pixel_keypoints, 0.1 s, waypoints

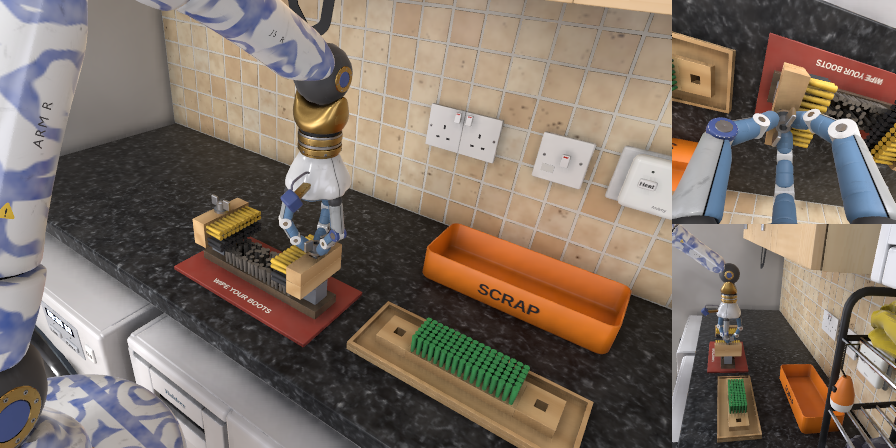R -30 27 721, -5 85 52, -63 -43 64, 13, tips 0 -15 145, 12 8 145, -12 8 145. Base. Camera 526, 6 -86 -51

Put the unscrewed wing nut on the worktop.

R482411495484524502475516489t500506497i495494497m504493497 B500500500
